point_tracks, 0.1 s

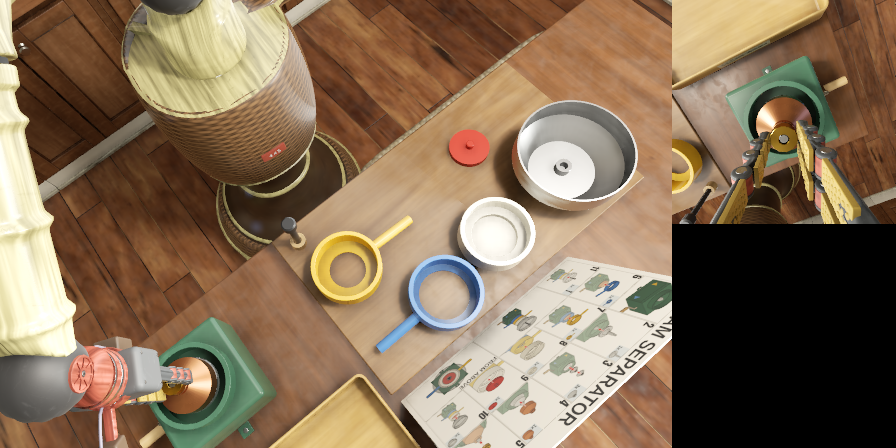R -247 233 715, 11 33 94, -96 29 1, 32. Camera 939, -11 -34 -94
0: (126.6, 378.8, 0.602)
1: (184.9, 375.6, 0.715)
2: (151.2, 385.9, 0.715)

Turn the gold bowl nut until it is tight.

0: (127.0, 378.1, 0.602)
1: (190.3, 373.5, 0.714)
2: (146.8, 386.8, 0.715)
